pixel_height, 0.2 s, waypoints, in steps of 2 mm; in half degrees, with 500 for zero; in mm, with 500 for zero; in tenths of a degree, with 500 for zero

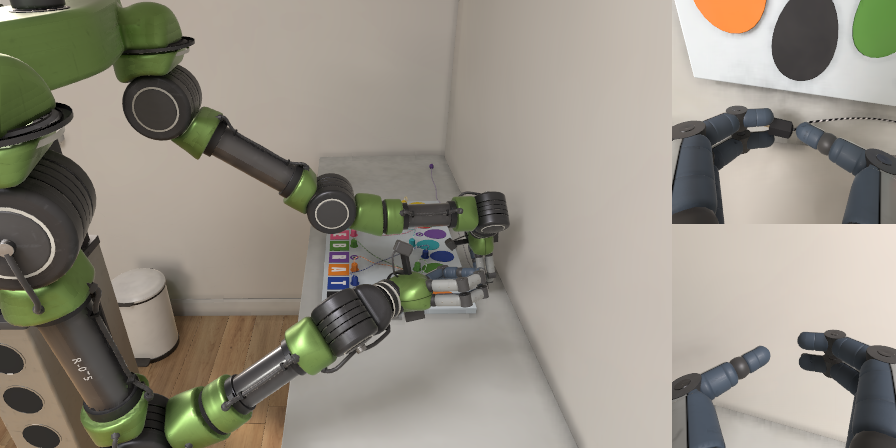R 217 450 617, 98 -18 9, 2 -36 -93, 25, tips 0 -21 130, 12 21 131, -12 21 130. L 342 727 992, 11 99 1, -4 -1 100, 20, tips 0 20 129, 12 -18 131, -12 -16 130. Base. Camera 1629, -1 50 87, 100 3 0

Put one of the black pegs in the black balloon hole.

R482275589500499501501t500499500i500500500m500500500 L466269452501463497486t500496498i500503499m500501500 B500500500
